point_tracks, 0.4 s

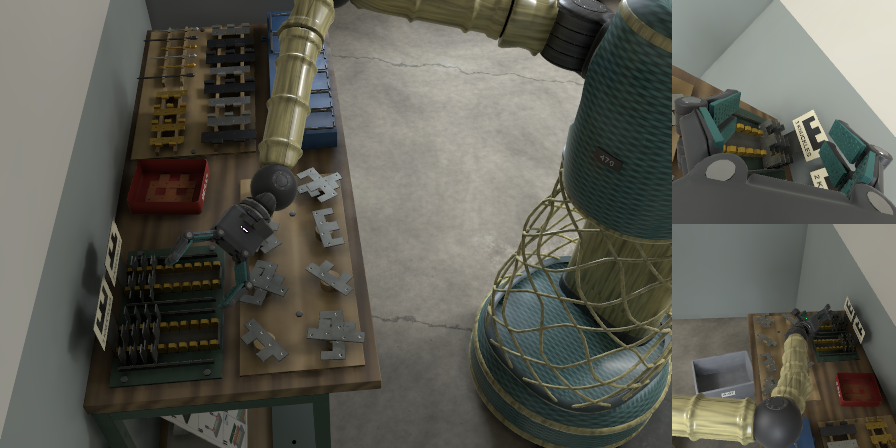R -232 101 1153, -51 73 -46, -72 -65 -23, 106. Camera 1038, -1 -67 -74
0: (238.5, 230.6, 1.208)
1: (226.2, 306.0, 1.168)
2: (168.5, 258.8, 1.139)

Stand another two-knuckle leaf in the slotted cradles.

0: (238.5, 209.9, 1.223)
1: (237.5, 285.7, 1.220)
2: (201.3, 253.6, 1.119)
